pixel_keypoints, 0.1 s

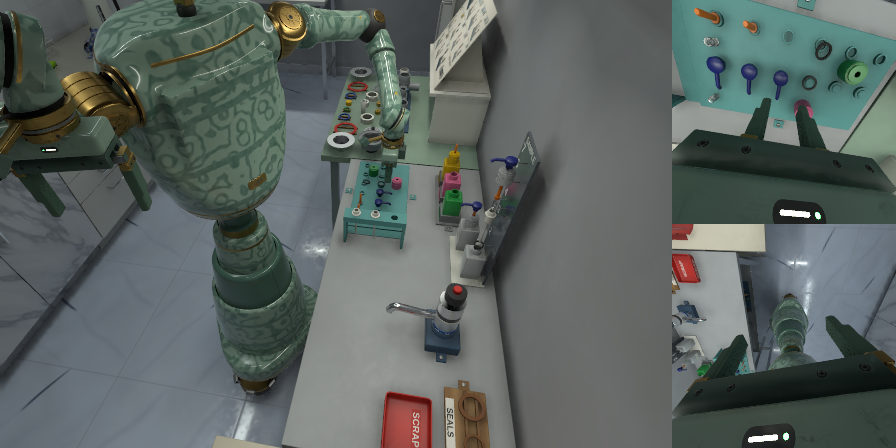R -328 -29 531, 2 69 72, -100 7 -4, 110. L 173 -162 1253, 2 69 72, 20 -71 67, 36. Base. Camera 880, -1 -69 -72

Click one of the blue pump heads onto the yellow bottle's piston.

R217356500 L547392516545428514544445515
